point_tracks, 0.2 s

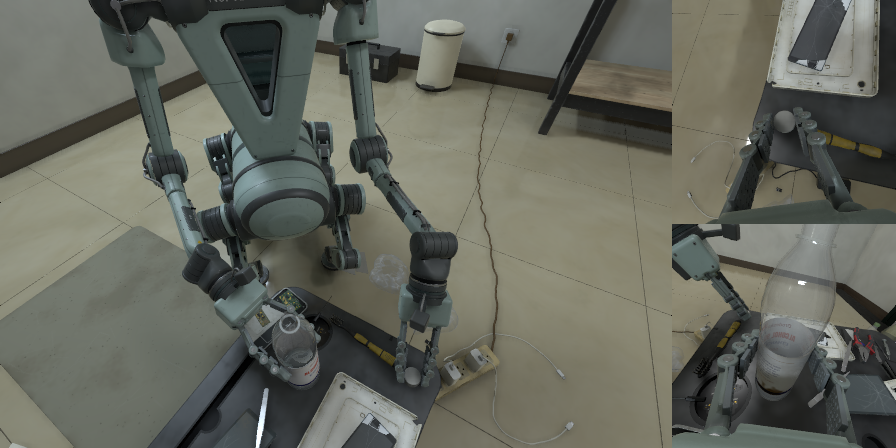R -68 225 537, 77 61 -19, -60 58 -55, 65. L 144 274 571, -8 97 21, -98 -11 13, 30. Camera 892, -2 -70 -72
0: (247.2, 306.5, 0.560)
1: (311.9, 333.0, 0.561)
2: (279.2, 372.8, 0.514)
10: (421.7, 311.7, 0.546)
11: (398.7, 368.3, 0.575)
12: (426.2, 373.1, 0.568)

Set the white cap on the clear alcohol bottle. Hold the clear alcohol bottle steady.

0: (247.2, 306.5, 0.560)
1: (311.4, 333.8, 0.560)
2: (280.0, 372.0, 0.515)
10: (422.0, 303.0, 0.526)
11: (404.6, 362.9, 0.553)
12: (416.2, 365.5, 0.550)
